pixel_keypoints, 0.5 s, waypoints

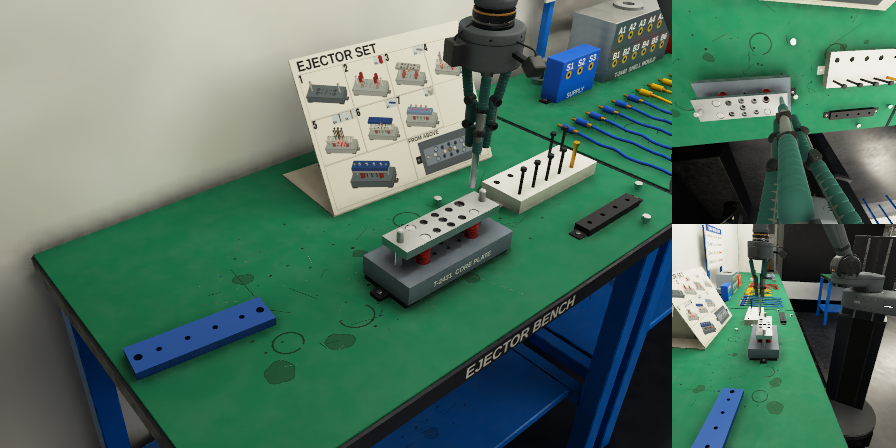R 236 -137 1139, 1 82 57, 19 -56 81, 15. Base. Camera 722, 0 -83 -56

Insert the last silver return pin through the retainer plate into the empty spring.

R636294484628402487629391482 B500500500
